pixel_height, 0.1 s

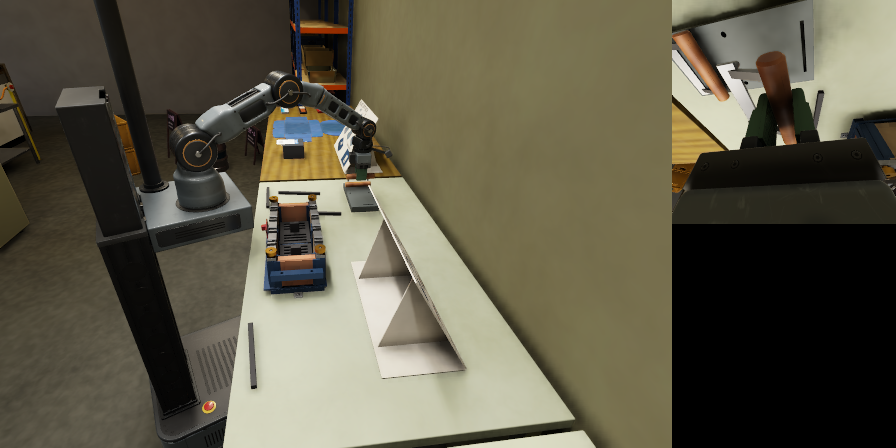R 104 546 1290, 0 100 3, 12 3 -99, 21. Base. Camera 682, 1 51 86, 100 -2 0

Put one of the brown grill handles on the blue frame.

R356175155499500500479 B500500500
